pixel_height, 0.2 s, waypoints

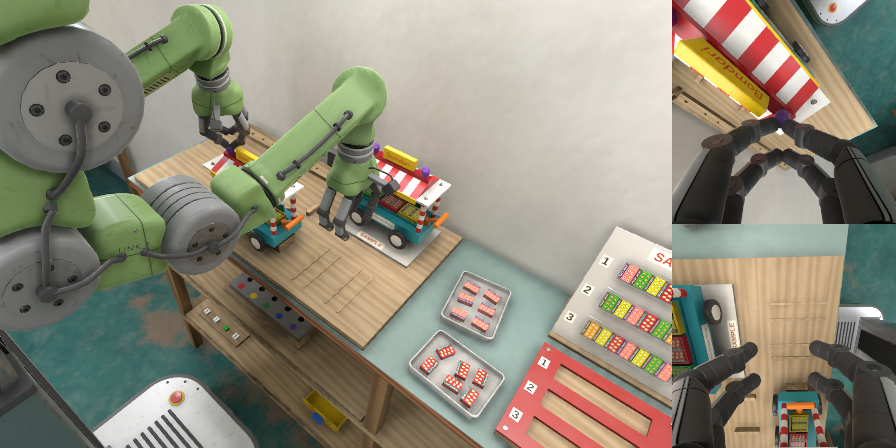R 46 562 605, -1 100 1, -64 0 -77, 51, tips 19 -33 146, 18 33 147, -18 34 147, -18 -33 147. L -205 509 790, -1 95 31, -100 2 -10, 2, tips 17 5 146, 18 -13 147, -18 -7 146, -18 5 147. Base. Camera 732, 3 69 72, 100 -4 0

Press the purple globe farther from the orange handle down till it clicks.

R349219169500500500499t500500500i500500500m500500500r500500500 L227140212500500502498t501495499i500512497m500507497r500492496 B500500500
